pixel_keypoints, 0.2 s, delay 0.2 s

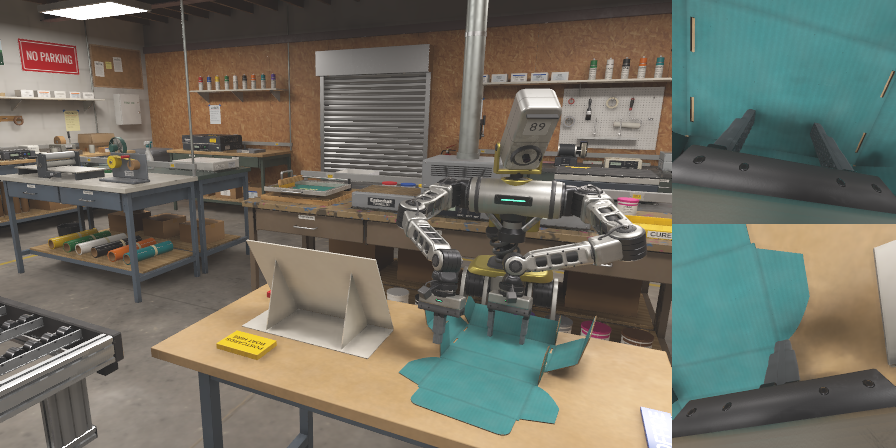R 267 301 1232, -9 99 9, -84 -13 53, 0. L 485 319 1338, -8 99 12, -83 -13 54, 77. Base. Camera 638, 0 -97 -23

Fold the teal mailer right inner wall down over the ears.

R607598510608665509597661512 L672610502648664504686678500 B500500500
